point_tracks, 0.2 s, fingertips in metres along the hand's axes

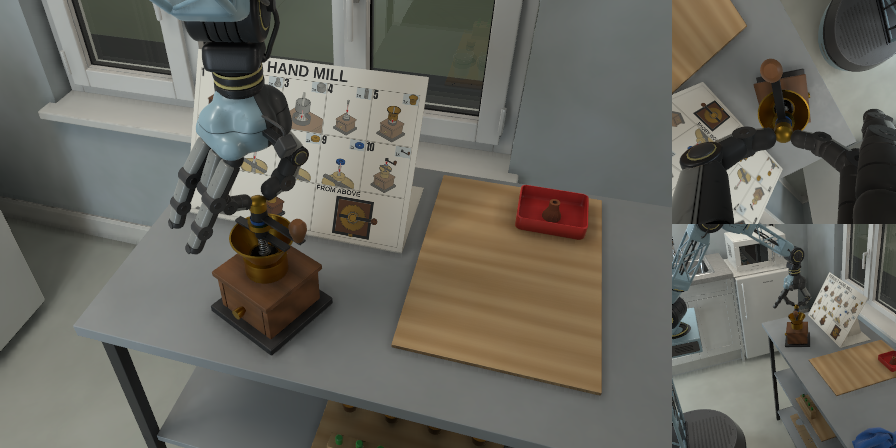R -109 -33 868, 3 75 66, -82 40 -41, 17, tips 0 -22 158, 30 109 170, 0 18 161, -30 106 170. Base. Camera 769, -3 -75 -66
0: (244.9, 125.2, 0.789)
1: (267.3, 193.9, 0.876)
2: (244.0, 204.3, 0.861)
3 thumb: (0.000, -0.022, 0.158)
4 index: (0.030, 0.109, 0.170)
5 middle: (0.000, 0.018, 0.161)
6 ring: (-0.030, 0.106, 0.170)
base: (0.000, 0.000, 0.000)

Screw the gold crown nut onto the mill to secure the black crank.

0: (244.4, 124.9, 0.789)
1: (263.6, 197.7, 0.870)
2: (247.4, 199.9, 0.868)
3 thumb: (0.000, -0.015, 0.155)
4 index: (0.030, 0.108, 0.170)
5 middle: (0.000, 0.008, 0.155)
6 ring: (-0.030, 0.098, 0.175)
